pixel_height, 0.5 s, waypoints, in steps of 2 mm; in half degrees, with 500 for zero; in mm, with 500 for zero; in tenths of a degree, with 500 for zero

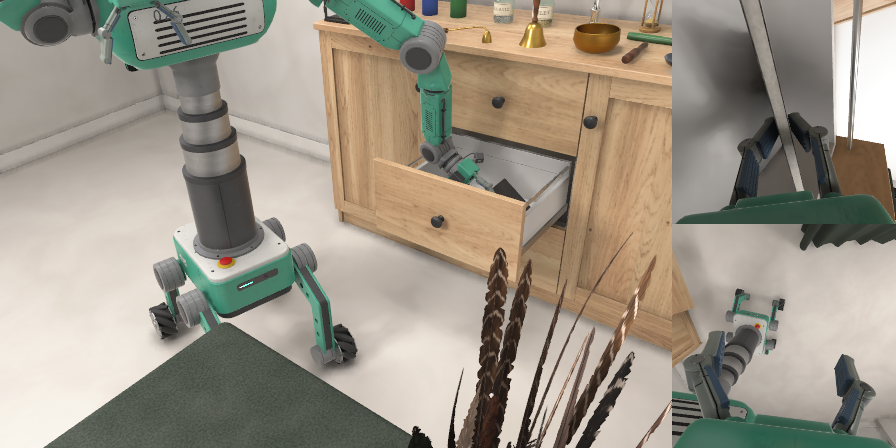R -335 278 1008, 0 100 0, -83 0 -55, 116. L 366 890 1475, 63 54 -56, 41 -84 -36, 14. Base. Camera 1314, -4 53 84, 100 8 0

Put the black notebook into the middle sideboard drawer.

R147053518 L487202207501500500540 B500500500
